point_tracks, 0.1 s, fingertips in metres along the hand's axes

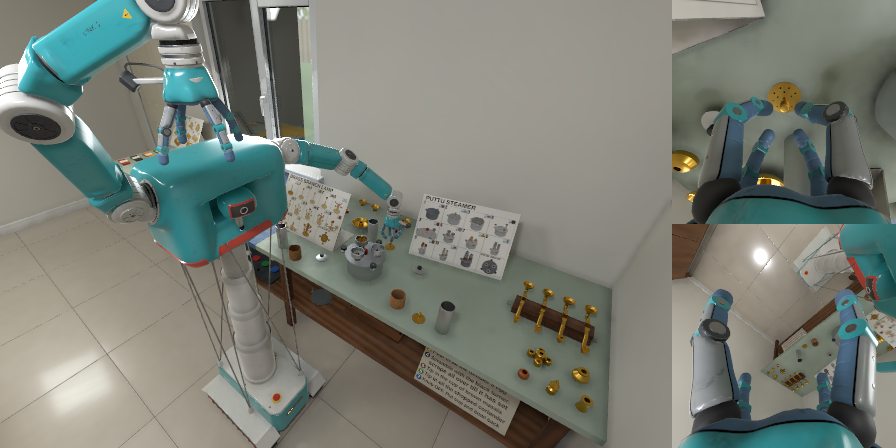R -231 -137 544, 0 83 55, 61 -44 66, 126, tips 0 -73 123, 72 0 123, 0 72 123, -72 0 123. L 274 63 1549, 0 83 56, 1 56 -83, 36, tips 0 25 123, 25 0 123, 0 -25 123, -24 0 123. Base. Camera 970, 0 -84 -55
0: (184.8, 69.1, 0.478)
1: (162.4, 157.2, 0.496)
2: (237.4, 134.6, 0.592)
3 thumb: (0.000, -0.073, 0.123)
4 index: (0.072, 0.000, 0.123)
5 middle: (0.000, 0.072, 0.123)
6 ring: (-0.072, 0.000, 0.123)
10: (392.2, 215.3, 1.482)
11: (390.8, 239.0, 1.525)
12: (389.0, 232.3, 1.572)
13 thumb: (0.000, 0.025, 0.123)
14 index: (0.025, 0.000, 0.123)
15 middle: (0.000, -0.025, 0.123)
16 ring: (-0.024, 0.000, 0.123)
base: (0.000, 0.000, 0.000)

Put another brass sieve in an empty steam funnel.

0: (184.7, 69.1, 0.478)
1: (162.4, 157.2, 0.496)
2: (237.4, 134.5, 0.592)
10: (391.7, 218.8, 1.491)
11: (390.3, 242.2, 1.535)
12: (388.5, 235.5, 1.581)
